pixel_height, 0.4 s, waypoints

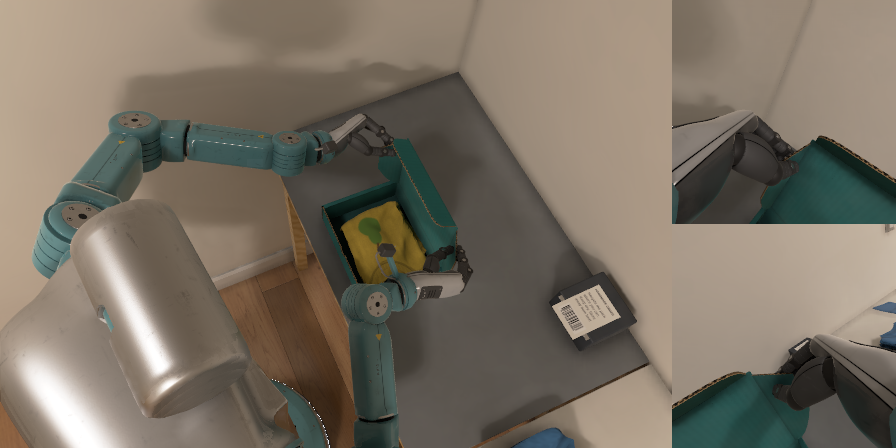R 221 1047 446, 37 42 83, 91 0 -41, 0, tips 14 40 122, 21 52 125, 3 55 125. L 112 1045 676, 88 42 -22, -24 1 -97, 0, tips 17 -37 124, 22 -52 126, 5 -50 124. Base. Camera 1254, 0 90 43, 100 0 0

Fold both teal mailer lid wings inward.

R450247208501506500500t504505498i499491496m501492496 L393152209499501500500t500488496i499510497m500504498 B500500500
